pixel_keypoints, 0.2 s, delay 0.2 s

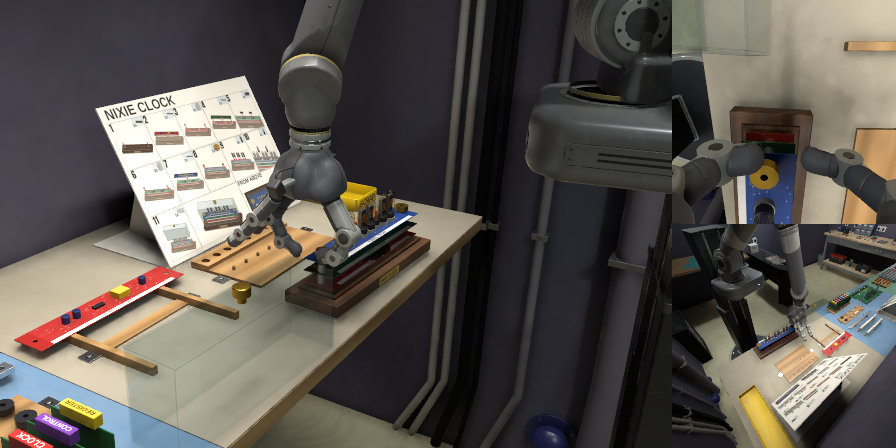R -42 51 1111, -3 93 36, -85 -21 49, 29, tips 0 -29 158, 30 122 159, 0 24 159, -30 124 157. Base. Camera 541, 3 -93 -36

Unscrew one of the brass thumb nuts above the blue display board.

R484429526497543525469530526t500500500i500502498m500501500r500500500 B500500500
